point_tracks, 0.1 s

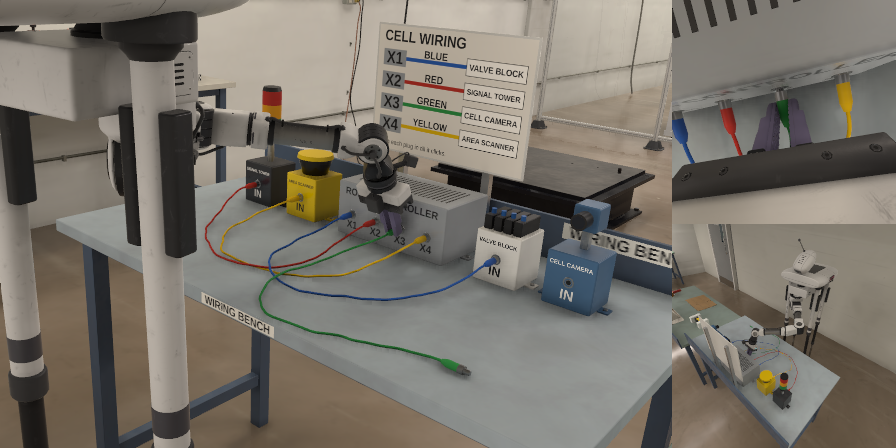R 125 10 1584, 24 77 60, 75 25 -62, 13. Base. Camera 584, 5 -94 -33
0: (381.2, 183.7, 1.513)
1: (386.1, 225.7, 1.594)
2: (397.9, 229.4, 1.574)
base: (0.000, 0.000, 0.000)

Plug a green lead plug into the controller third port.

0: (383.7, 183.2, 1.520)
1: (391.2, 225.3, 1.598)
2: (398.4, 227.6, 1.586)
